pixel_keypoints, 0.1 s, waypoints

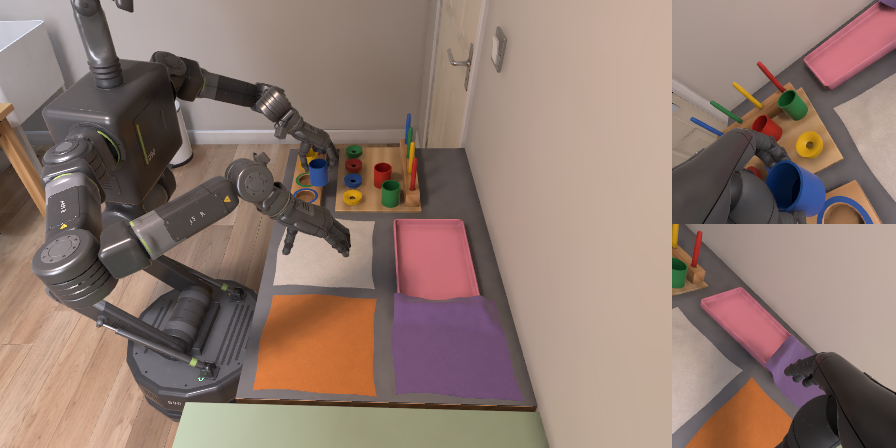R -43 47 967, 4 74 67, 99 -10 6, 96, tips 15 -12 123, 21 106 124, 4 106 125, -13 107 122, -28 104 102. L -50 -163 1343, 4 74 67, -100 7 -1, 46, tips 15 -15 124, 24 -77 125, 6 -75 125, -10 -42 56, -22 -42 51. Base. Camera 891, -4 -74 -67

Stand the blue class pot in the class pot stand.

R473464500450537501506527500t500500500i500500500m500500500r500500500l500500500 L466373500460428499478426500t501477496i499511498m500512497r500500500l500500500 B500501500
